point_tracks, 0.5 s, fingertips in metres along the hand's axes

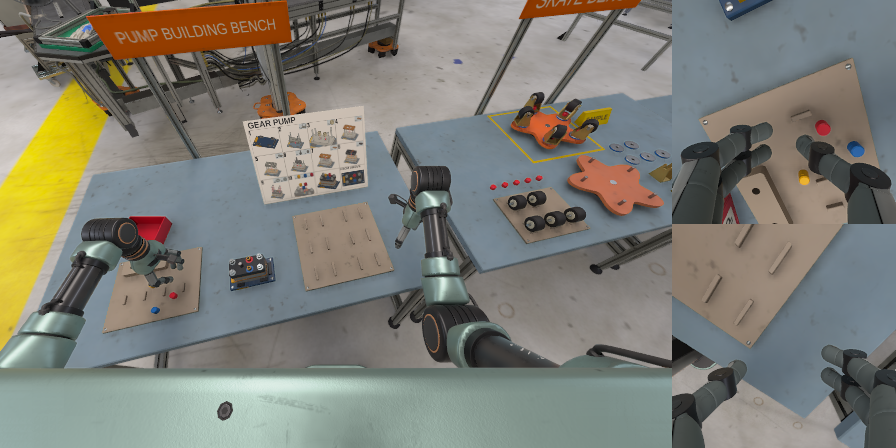R 213 32 767, -1 55 83, 58 -67 45, 69, tips 0 -44 146, 12 43 147, -12 43 146. L -488 144 747, 1 52 85, -19 84 -51, 22, tips 0 20 146, 12 -19 146, -12 -19 147. Base. Head 0 56. Camera 777, 0 -55 -83
0: (415.2, 210.0, 0.667)
1: (397.6, 243.7, 0.747)
2: (411.0, 223.5, 0.787)
3 thumb: (0.000, -0.044, 0.146)
4 index: (0.012, 0.043, 0.147)
5 middle: (-0.012, 0.043, 0.146)
10: (144.8, 254.4, 0.645)
11: (167.6, 277.9, 0.737)
12: (174.9, 264.8, 0.758)
13 thumb: (0.000, 0.020, 0.146)
14 index: (0.012, -0.019, 0.146)
15 middle: (-0.012, -0.019, 0.147)
base: (0.000, 0.000, 0.000)
head: (-0.001, 0.981)

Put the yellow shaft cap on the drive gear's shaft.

0: (415.2, 209.9, 0.667)
1: (397.6, 243.7, 0.747)
2: (411.0, 223.4, 0.787)
10: (115.9, 266.0, 0.665)
11: (142.6, 287.2, 0.756)
12: (148.2, 274.1, 0.778)
head: (0.002, 0.981)
